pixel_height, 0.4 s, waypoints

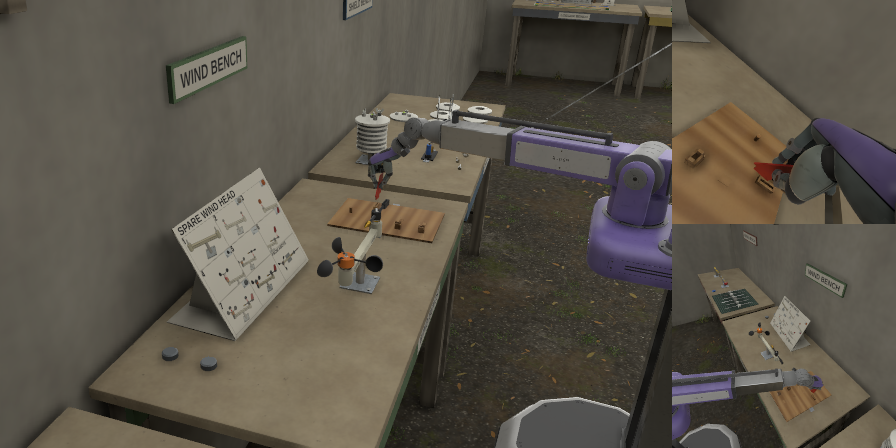R 158 836 2007, 0 100 0, -95 0 33, 0, tips 15 40 121, 24 54 121, 6 53 122, -8 30 73, -17 31 64. Base. Camera 938, 1 44 90, 100 -2 0

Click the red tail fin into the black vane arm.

R381180152501502500500t501511496i499495498m500494497r500499495l501499496 B500500500
